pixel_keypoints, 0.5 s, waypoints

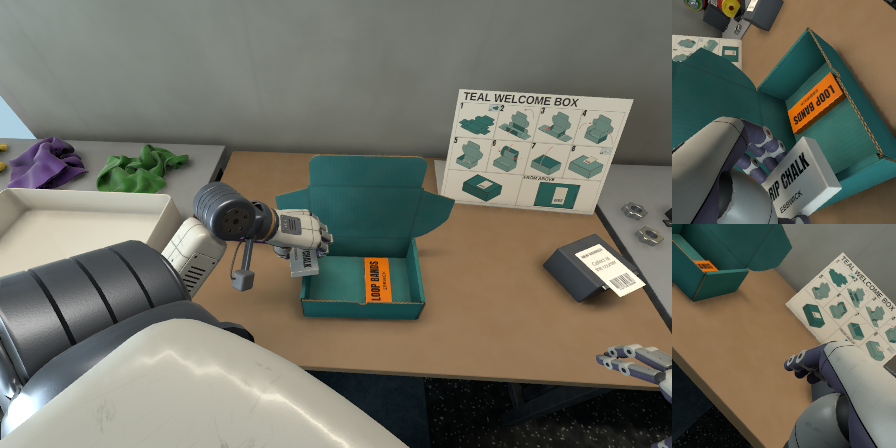R 426 255 457, -5 47 88, -23 -86 45, 96, tips 15 -12 123, 21 106 124, 4 107 125, -13 107 121, -28 104 102. L -68 59 654, -5 39 92, -99 11 -10, 50, tips 15 -15 124, 21 -80 125, 4 -81 125, -13 -76 121, -28 -77 110. Base. Head 40 50. Camera 669, 0 -64 -77

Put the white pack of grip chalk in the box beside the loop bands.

R874765502822834500769700501t500500500i501501500m500500500r500500500l500500501 L506514515492545519519546507t502488499i500509499m500504499r500501500l500500500 B500500500
